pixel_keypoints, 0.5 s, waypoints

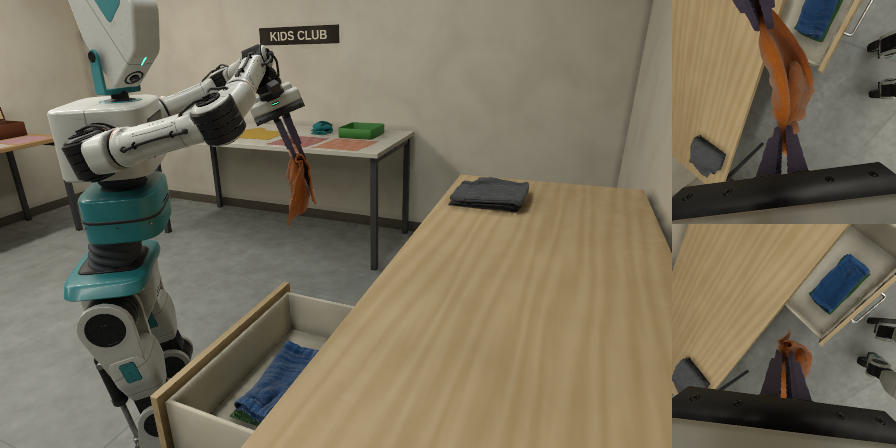R -97 -176 1232, 36 85 39, -92 39 0, 8. L -130 -238 1398, 37 84 39, -92 40 0, 8. Base. Camera 1436, -3 -93 -36

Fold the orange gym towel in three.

R444335500466397500459401500 L439323500452381500459377500 B500500678
